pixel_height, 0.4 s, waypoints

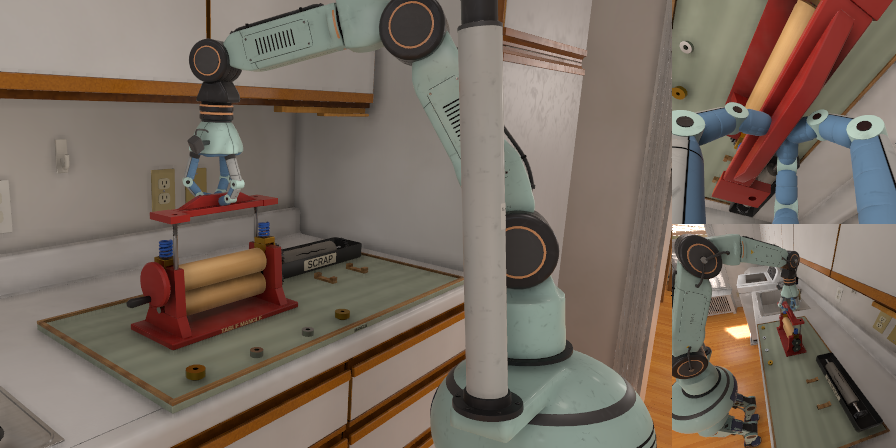R -213 190 1050, -1 100 2, -76 -2 65, 8, tips 0 -20 133, 7 6 132, -4 6 132. Base. Camera 426, 1 21 98, 100 -4 0

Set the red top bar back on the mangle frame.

R216207227500500500492t500515490i485489485m515488484
